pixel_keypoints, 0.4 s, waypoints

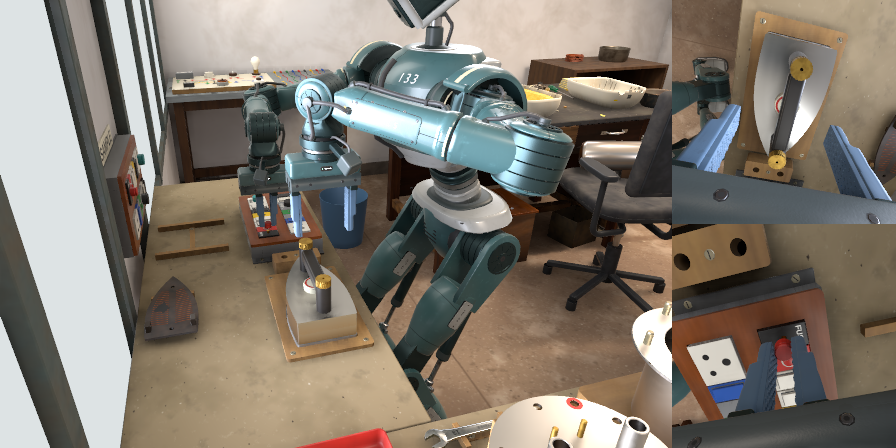R -152 -9 1098, -1 90 44, -96 11 -25, 15. L -20 2 813, 0 90 44, -96 12 -23, 75. Base. Camera 560, 0 -89 -45

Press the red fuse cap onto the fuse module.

R428425506438499505425502506 L486396500 B500500500
